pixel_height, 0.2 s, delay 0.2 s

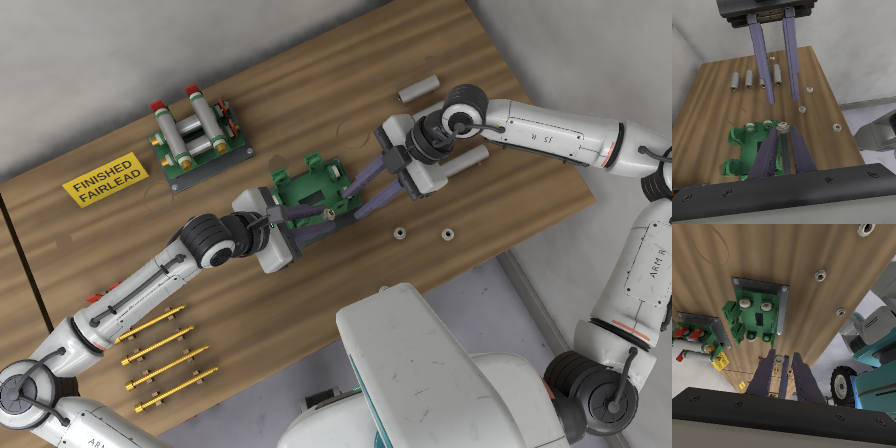R 32 944 273, -57 77 -29, 46 0 -89, 32. L -29 974 251, 60 73 31, 46 0 -89, 23. Base. Camera 1128, 0 97 24, 100 1 0

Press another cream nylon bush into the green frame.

R378213129516500469503 L301219145487500527477 B500500500
